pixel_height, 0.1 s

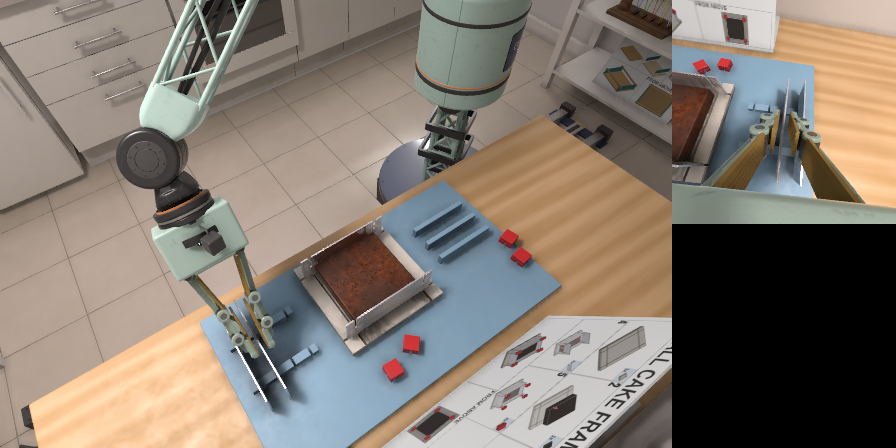R -170 714 287, 34 79 -50, -83 0 -55, 18. Base. Camera 793, -4 81 59, 100 5 0

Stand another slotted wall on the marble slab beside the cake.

R256337079500500500482 B500500500
